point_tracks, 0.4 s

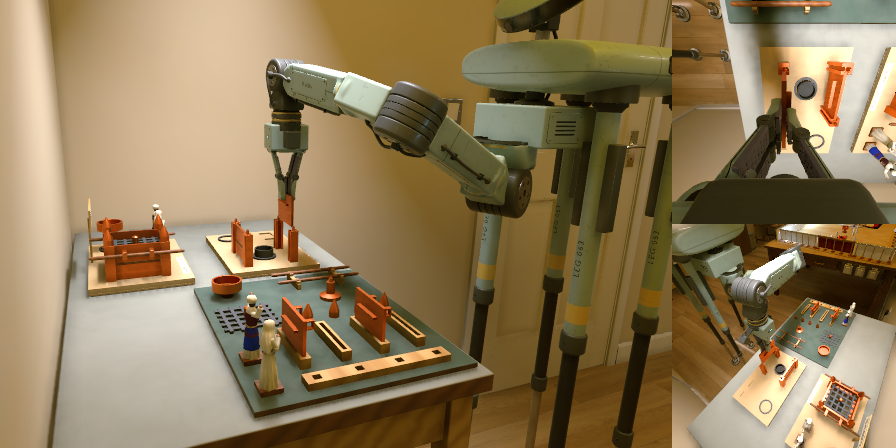R -110 -71 1150, -3 97 25, -91 7 -40, 4. Base. Camera 383, 3 -97 -25
0: (285.3, 135.8, 1.120)
1: (290.0, 190.6, 1.155)
2: (279.6, 191.2, 1.145)
base: (0.000, 0.000, 0.000)

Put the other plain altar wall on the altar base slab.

0: (285.1, 145.6, 1.125)
1: (289.0, 199.9, 1.159)
2: (280.4, 200.4, 1.151)
